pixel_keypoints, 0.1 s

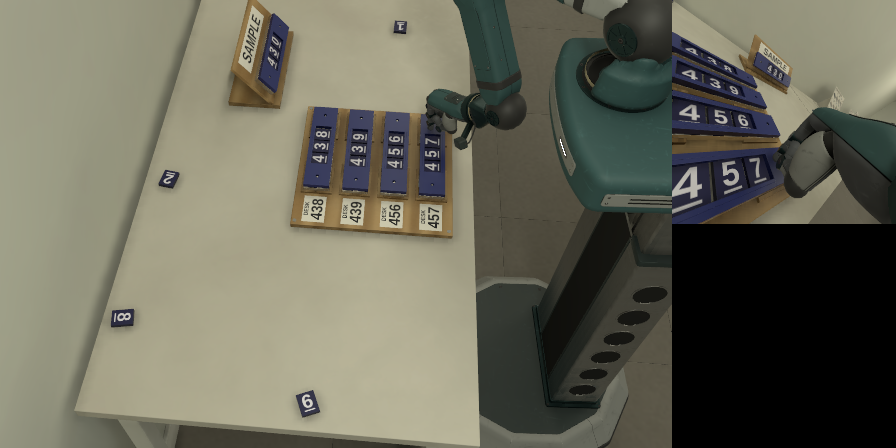R 210 -215 1580, -16 39 91, -59 -77 23, 0, tips 21 44 80, 18 48 124, 6 44 74. Base. Camera 1989, 0 -58 -81

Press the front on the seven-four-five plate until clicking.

R595298495581350495576340495t500500500i500501501m500500500 B500500500
